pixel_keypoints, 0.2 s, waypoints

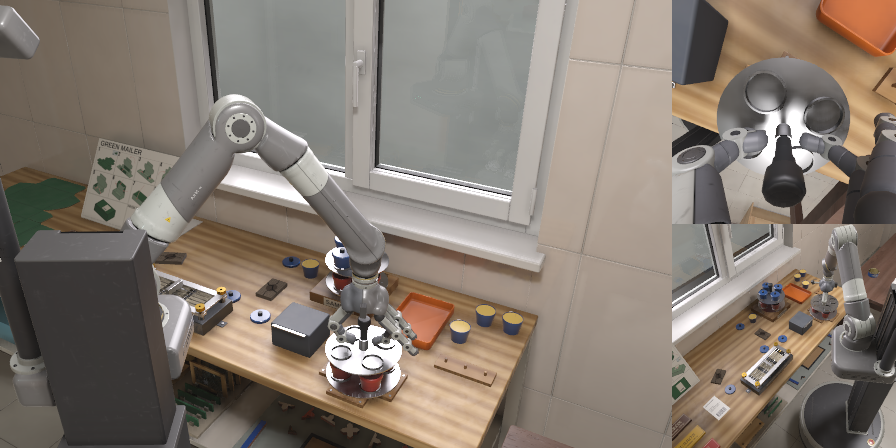R 68 290 1543, 1 88 47, 99 4 -9, 37, tips 0 -31 157, 30 118 163, 0 29 160, -30 120 161. Base. Camera 1098, 0 -88 -48

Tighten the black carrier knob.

R527615500513674500539676500t500501501i500507495m500500500r500504496 B500500500
